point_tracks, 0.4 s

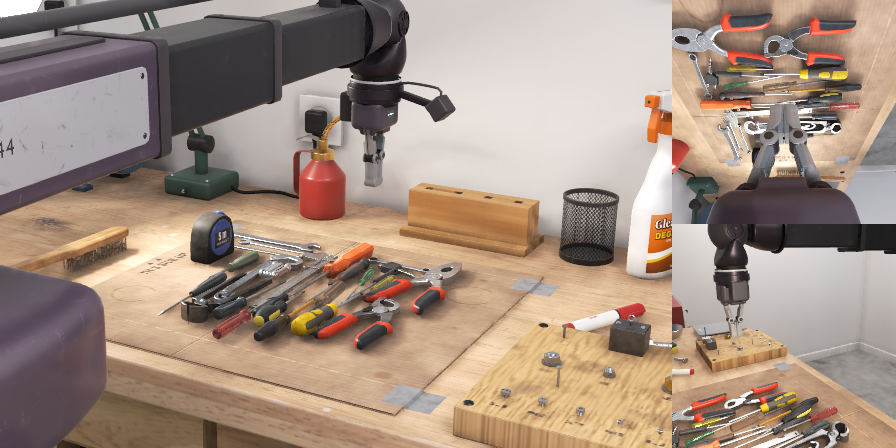R 47 -59 1413, -1 95 31, -47 27 -84, 0. Camera 558, 1 -95 -30
0: (374.7, 81.7, 1.376)
1: (375.8, 174.1, 1.421)
2: (368.8, 177.7, 1.404)

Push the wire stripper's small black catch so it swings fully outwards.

0: (373.8, 120.3, 1.390)
1: (374.9, 210.5, 1.436)
2: (368.0, 214.6, 1.419)
